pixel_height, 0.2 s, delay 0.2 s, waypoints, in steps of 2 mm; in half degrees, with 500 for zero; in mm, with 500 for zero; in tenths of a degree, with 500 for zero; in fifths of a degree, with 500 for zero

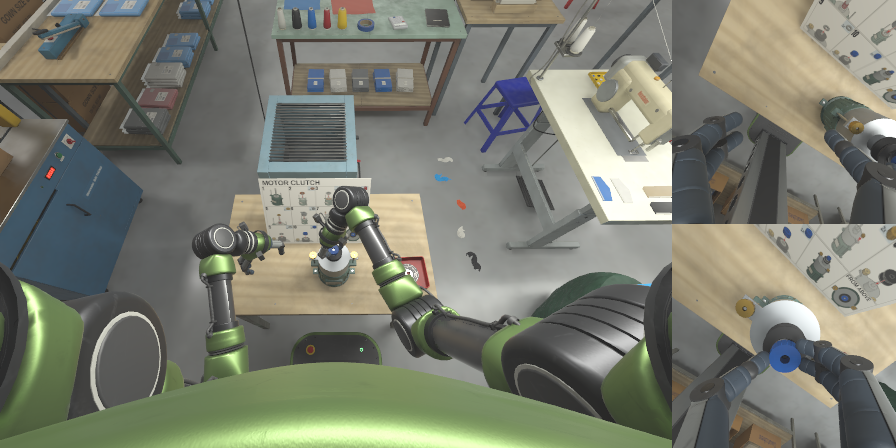R -9 834 332, 0 100 0, 69 0 72, 27, tips 0 -23 145, 12 21 147, -12 22 146. L -218 799 281, 0 100 0, 86 0 51, 89, tips 0 54 145, 12 -53 146, -12 -53 146. Base. Head 0 63. Camera 1824, 0 89 45, 100 0 0

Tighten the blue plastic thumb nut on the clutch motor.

R332248494501603500481t500519493i500485495m500485495 L265259513500500500501t500500500i500500500m500500500 B500500500
